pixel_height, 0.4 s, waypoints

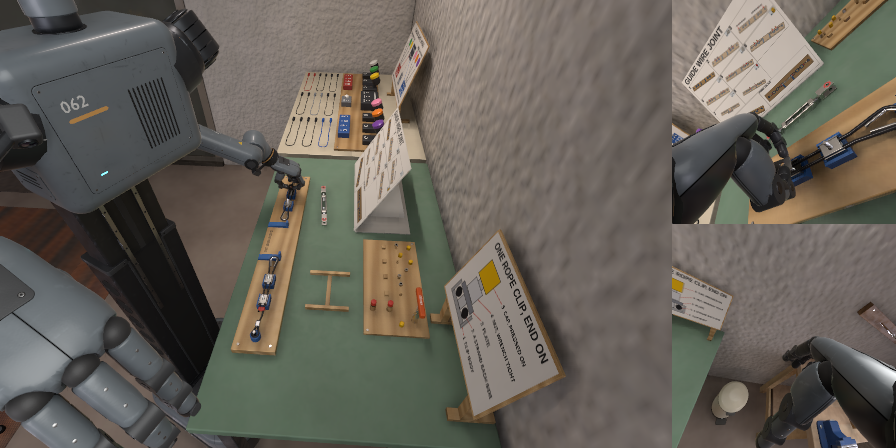R -164 262 106, 0 100 0, 88 0 -47, 96, tips 17 -13 122, 29 106 123, 6 107 125, -18 107 121. L -152 737 983, 0 99 14, -99 2 -12, 4, tips 17 -31 107, 25 -58 109, 6 -45 65, -13 -42 58. Base. Camera 794, 1 68 73, 100 -2 0

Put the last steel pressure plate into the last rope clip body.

R117376532 L291188056500500500496t501495498i500504498m500500500r500500500 B500500500
